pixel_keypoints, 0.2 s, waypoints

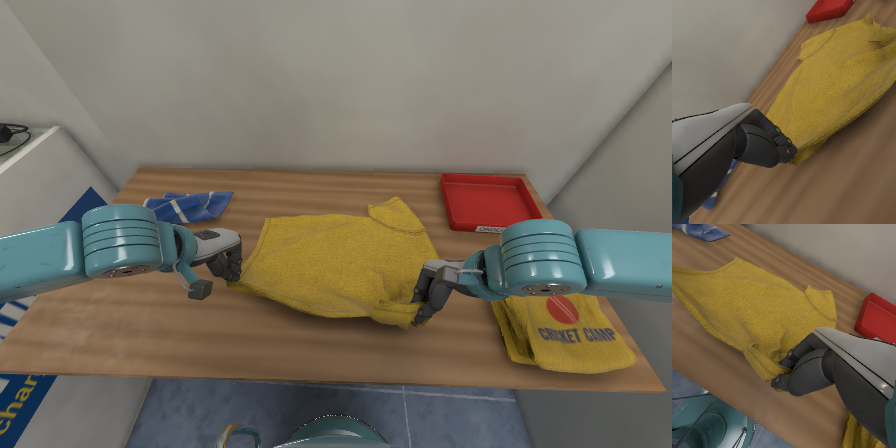R 142 153 465, -31 85 42, -1 -45 90, 0, tips 14 39 125, 22 49 125, 4 46 125. L -195 97 505, -3 72 69, -32 65 -69, 0, tips 14 -47 123, 22 -48 125, 4 -46 124. Base. Head 0 50. Camera 580, 0 -64 -77

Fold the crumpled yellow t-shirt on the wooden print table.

R608567528581658513577645514t506536480i496474486m502489493 L379531522392603512399589513t506468481i496523487m501509495 B500500500 E500499
